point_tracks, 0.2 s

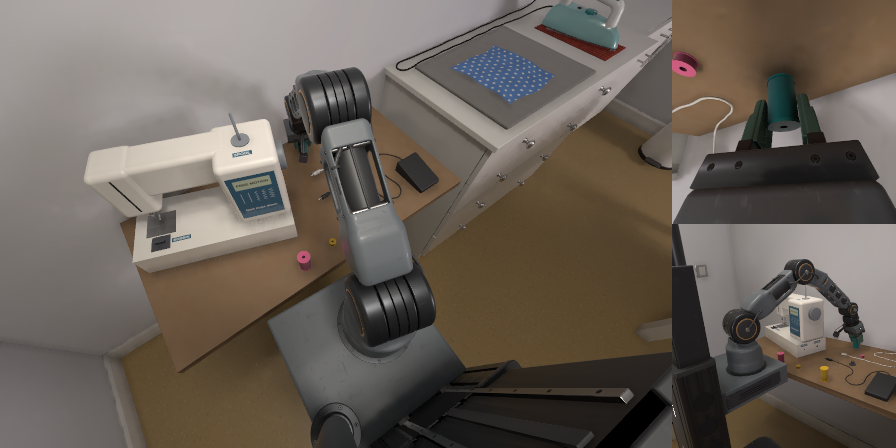R -112 -273 915, -10 17 98, -96 24 -14, 33. Base. Camera 705, 0 -51 -86
0: (300.1, 120.1, 0.797)
1: (308.6, 138.1, 0.918)
2: (292.9, 141.2, 0.911)
base: (0.000, 0.000, 0.000)

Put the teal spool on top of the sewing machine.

0: (299.8, 113.4, 0.754)
1: (307.8, 133.5, 0.875)
2: (292.5, 136.9, 0.868)
